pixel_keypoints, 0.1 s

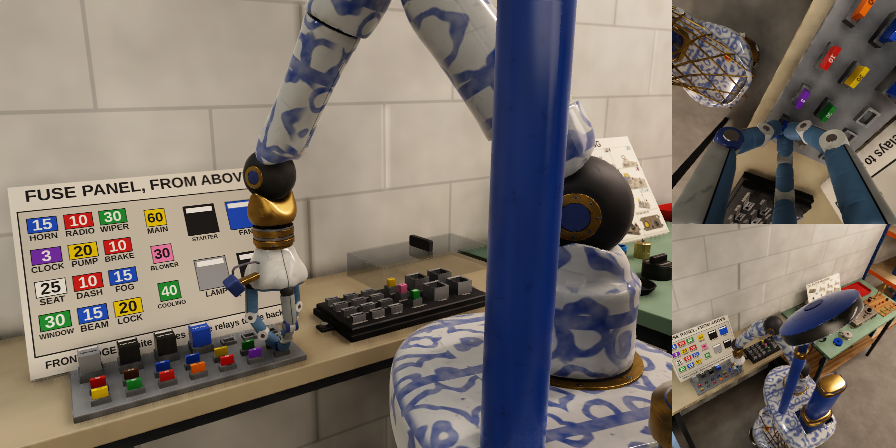R -85 174 779, 3 97 23, -47 -19 86, 1, tips 0 -11 146, 6 5 145, -6 5 145. Base. Camera 376, -3 -97 -22

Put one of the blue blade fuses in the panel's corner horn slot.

R439548497446667495440657500t500516491i484489488m516489488 B500500500
